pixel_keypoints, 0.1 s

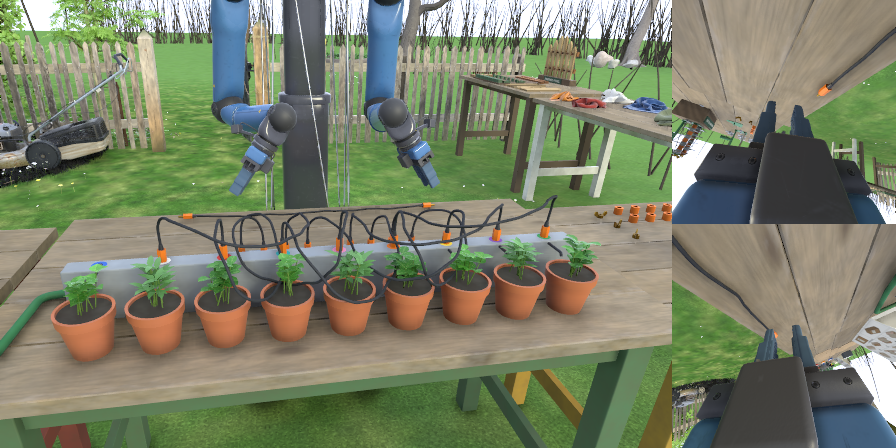R -263 -93 1236, -55 82 14, 0 17 -99, 24. L 263 -119 1292, 52 76 40, -36 -23 90, 24. Base. Camera 518, 2 -91 -40

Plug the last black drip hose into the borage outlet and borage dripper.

R416397514390446513387451514 L562390524581435524588440525 B500500500
